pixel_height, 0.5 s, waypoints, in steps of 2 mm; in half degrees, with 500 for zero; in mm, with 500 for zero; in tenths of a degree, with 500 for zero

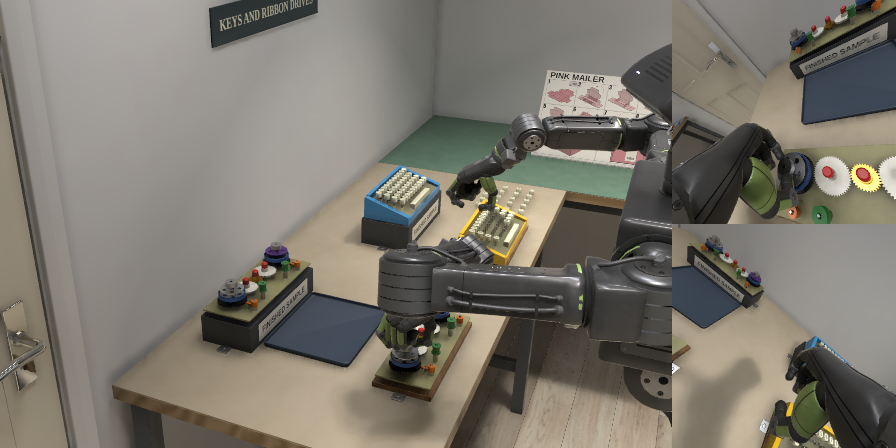R 310 687 1596, 0 100 1, -92 -1 40, 18, tips 17 24 107, 17 71 108, 6 44 74, -10 40 66, -22 39 59. L 131 798 1197, 0 100 1, 99 0 11, 11, tips 17 -28 107, 18 -64 108, 7 -43 74, -10 -40 66, -21 -39 59. Base. Camera 1687, 0 41 91, 100 0 0

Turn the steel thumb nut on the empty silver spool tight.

R470209500500500500501t499500500i500500500m500500500r500500500l500500500 L403349444501575501489t502480491i505520487m500500496r500500496l501500497
